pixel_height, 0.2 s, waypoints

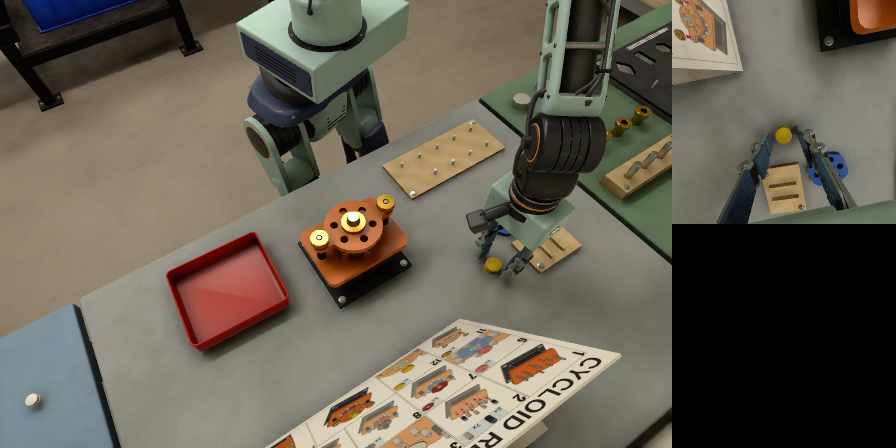R 246 649 331, 1 100 -1, -59 1 80, 42. Base. Camera 682, -3 85 53, 100 4 0

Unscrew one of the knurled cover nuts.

R498254045500506501500
